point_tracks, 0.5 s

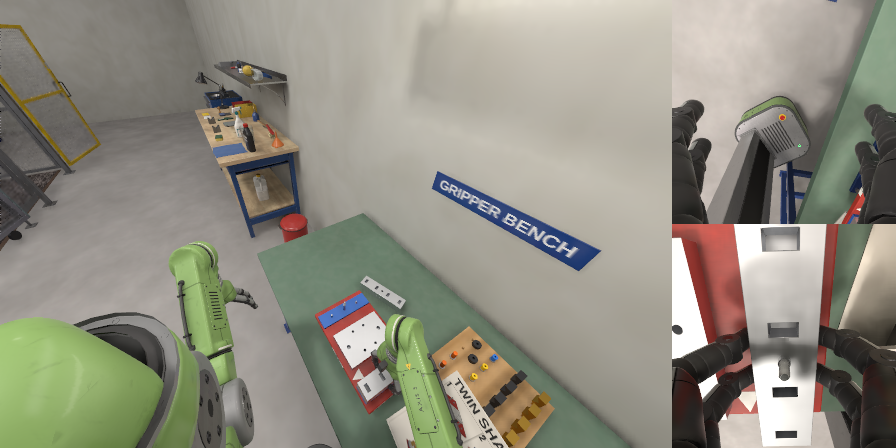R 158 446 674, 0 77 64, 51 55 -66, 43, tips 18 -29 146, 18 30 146, -18 30 146, -18 -29 146. L -321 276 670, 0 77 64, 76 -42 50, 126, tips 18 74 147, 18 -74 147, -18 -74 147, -18 74 147. Base. Camera 887, 0 -77 -64
0: (394.2, 355.9, 0.597)
1: (380.8, 361.3, 0.695)
2: (394.8, 382.0, 0.654)
3: (0.018, -0.029, 0.146)
4: (0.018, 0.030, 0.146)
5: (-0.018, 0.030, 0.146)
6: (-0.018, -0.029, 0.146)
10: (213.8, 292.5, 0.593)
11: (250.7, 300.7, 0.707)
12: (202.0, 331.4, 0.634)
13: (0.018, 0.074, 0.147)
14: (0.018, -0.074, 0.147)
15: (-0.018, -0.074, 0.147)
16: (-0.018, 0.074, 0.147)
base: (0.000, 0.000, 0.000)

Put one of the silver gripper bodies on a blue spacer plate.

0: (394.2, 356.3, 0.599)
1: (380.6, 361.0, 0.698)
2: (395.2, 382.7, 0.654)
3: (0.018, -0.031, 0.146)
4: (0.018, 0.031, 0.146)
5: (-0.018, 0.031, 0.146)
6: (-0.018, -0.031, 0.146)
10: (213.6, 292.7, 0.593)
11: (250.6, 300.8, 0.707)
12: (201.8, 331.6, 0.633)
